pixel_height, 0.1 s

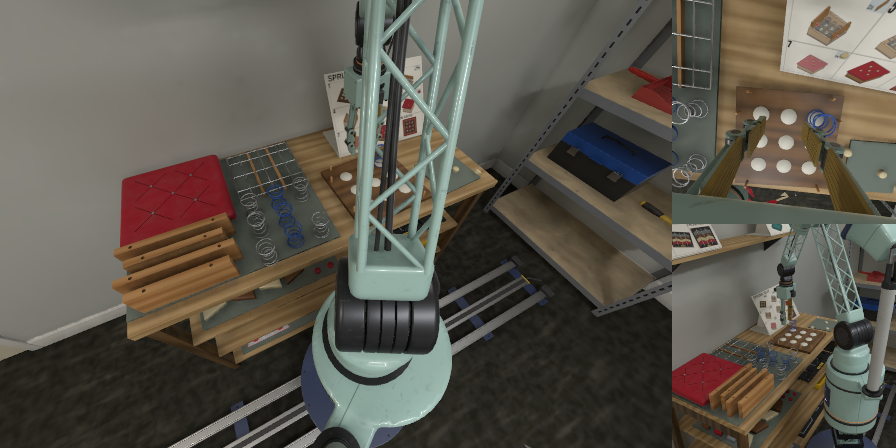R 93 544 734, 1 100 1, 90 -1 44, 72. Base. Head -58 54. Camera 687, 0 81 59, 100 0 0

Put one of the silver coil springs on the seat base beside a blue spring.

R348149142499500501500 B500500500
